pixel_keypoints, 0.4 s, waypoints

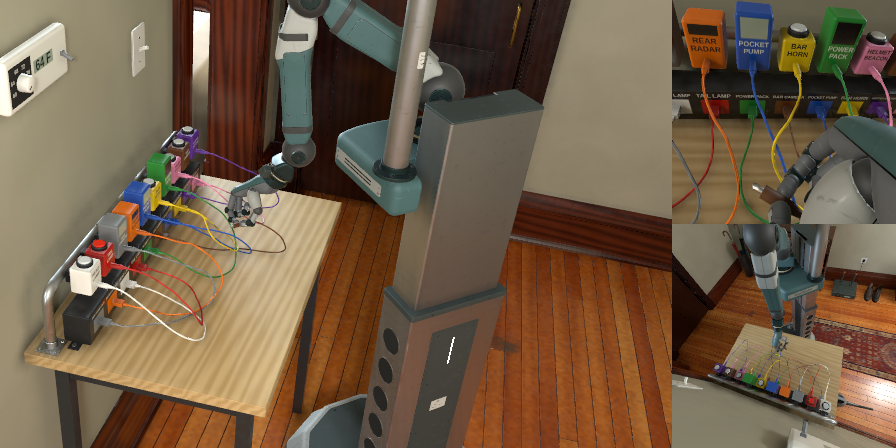R -227 9 1892, -23 97 6, -77 -22 60, 0, tips 17 35 106, 19 55 108, 7 45 63. Base. Camera 1216, 11 -83 -55

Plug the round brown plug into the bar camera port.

R414390533399462530395460532t501507498i501493497m500500500
